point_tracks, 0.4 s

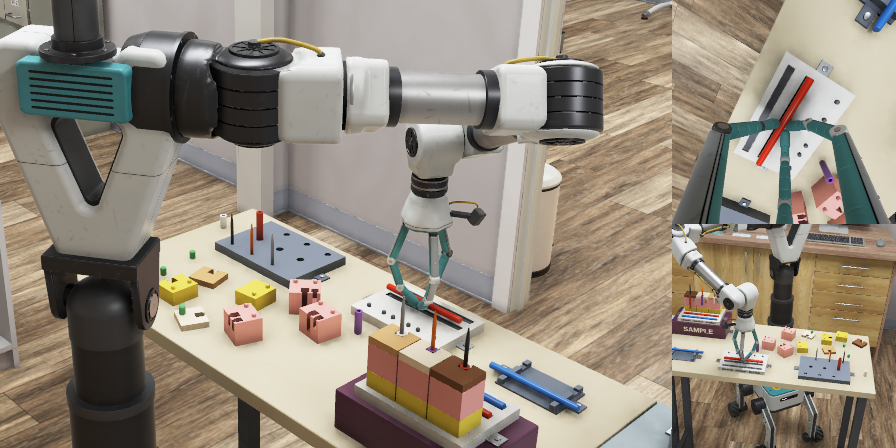R 144 131 1771, -3 91 42, -71 28 -64, 8, tips 0 -14 199, 6 6 197, -6 6 197. Base. Camera 902, 3 -90 -42
0: (424.7, 236.8, 1.720)
1: (425.6, 298.0, 1.780)
2: (414.8, 303.4, 1.762)
3: (0.000, -0.014, 0.199)
4: (0.006, 0.006, 0.197)
5: (-0.006, 0.006, 0.197)
base: (0.000, 0.000, 0.000)

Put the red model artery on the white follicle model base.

0: (424.7, 241.1, 1.723)
1: (424.1, 302.8, 1.780)
2: (416.3, 306.7, 1.767)
3: (0.000, -0.005, 0.196)
4: (-0.001, -0.001, 0.194)
5: (0.001, -0.001, 0.194)
